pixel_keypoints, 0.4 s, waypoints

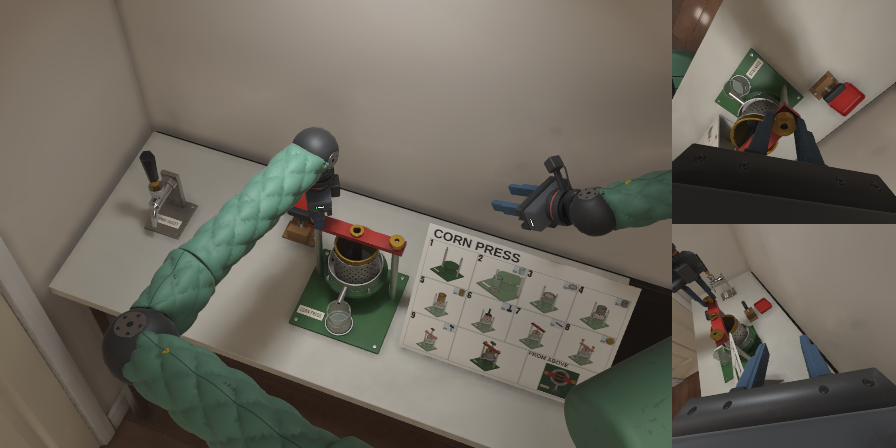R 336 -52 1673, -59 -14 79, 69 -59 41, 44. L -37 -17 1750, 1 57 82, -13 -81 57, 30. Base. Camera 2482, -1 -57 -82

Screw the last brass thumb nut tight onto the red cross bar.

R717471500 L480433500487476498474496503 B500500500
